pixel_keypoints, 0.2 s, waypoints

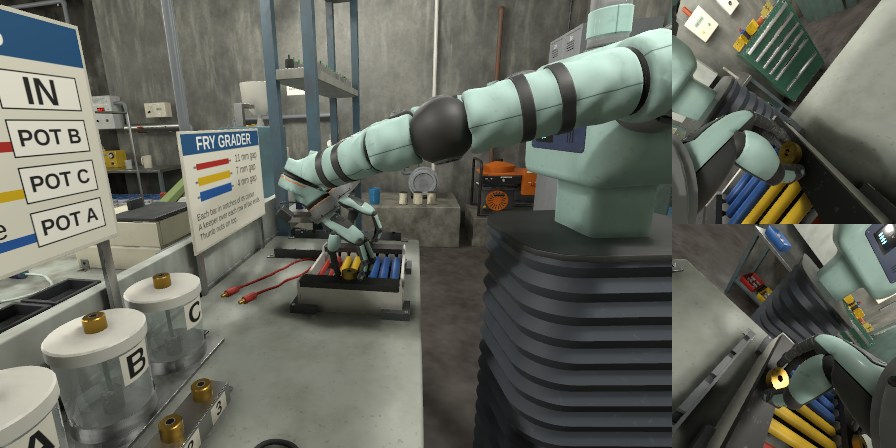R 68 36 893, 4 97 25, 95 4 -31, 33, tips 13 16 105, 18 62 106, 3 62 105. L 25 93 699, 3 97 25, -93 -6 35, 34, tips 13 -16 105, 18 -63 105, 3 -63 105. Base. Camera 1229, -4 -96 -26

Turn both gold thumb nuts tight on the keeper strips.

R526448499517521487535519514t500501500i500500500m500500500 L511481498500572482526570515t500500500i500500500m500499500 B500500500
